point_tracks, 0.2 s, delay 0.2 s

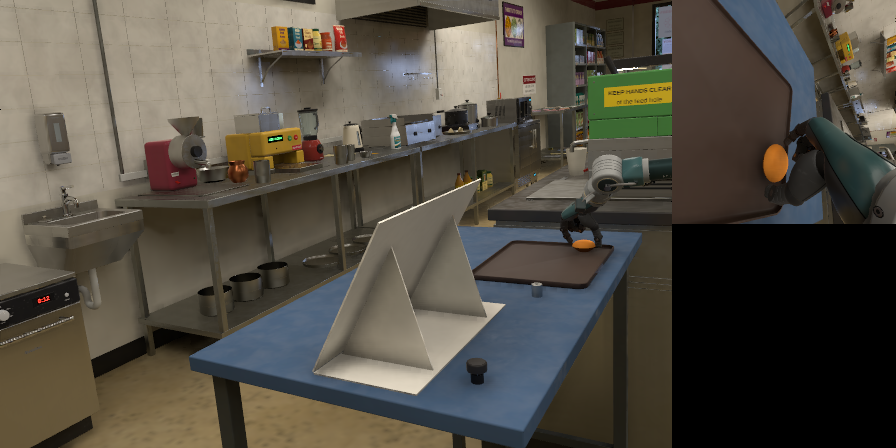R 644 43 1567, 39 84 39, -58 -10 81, 44, tips 15 6 124, 15 87 125, 7 43 74, -10 40 66, -22 39 59. Base. Camera 440, -9 -98 -20
0: (571.2, 200.5, 1.520)
1: (593.6, 241.2, 1.541)
2: (571.2, 238.1, 1.593)
3: (0.015, 0.006, 0.124)
4: (0.015, 0.087, 0.125)
5: (0.007, 0.043, 0.074)
6: (-0.010, 0.040, 0.066)
7: (-0.022, 0.039, 0.059)
base: (0.000, 0.000, 0.000)

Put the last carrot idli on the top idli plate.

0: (571.2, 204.0, 1.522)
1: (593.1, 244.6, 1.543)
2: (571.5, 241.4, 1.594)
3: (0.015, 0.009, 0.124)
4: (0.015, 0.084, 0.125)
7: (-0.021, 0.039, 0.059)
